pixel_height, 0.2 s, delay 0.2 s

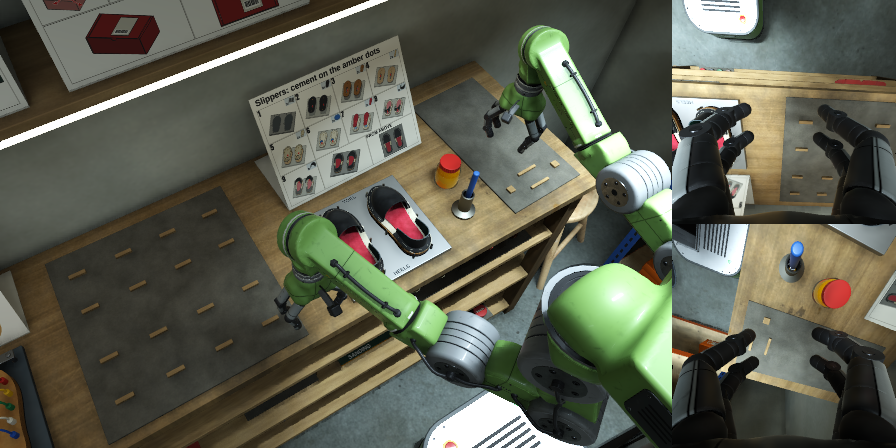R 399 990 887, 0 100 0, -80 0 60, 62, tips 18 -39 147, 18 39 146, -18 39 146, -18 -39 146. L -50 1009 468, 0 100 1, -85 0 -53, 74, tips 19 45 147, 18 -45 147, -18 -45 147, -18 44 147. Base. Camera 1192, 0 84 54, 100 0 0

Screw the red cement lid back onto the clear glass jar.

R521130204500500499499t500500500i500500500m500500500r500500500 L312304183500500500501i500500500m500500501r500500500 B500500500
